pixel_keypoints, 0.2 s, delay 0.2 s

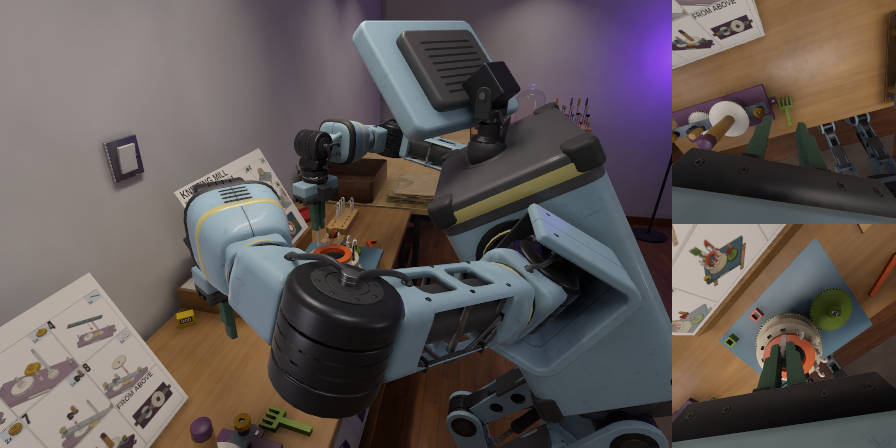R -46 1 1038, 3 91 41, 73 -30 61, 8. L -150 162 650, 5 91 41, 73 -31 61, 34. Base. Camera 620, -4 -91 -41

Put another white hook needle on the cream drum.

R478437506477504509483501504 L396551500 B500500500
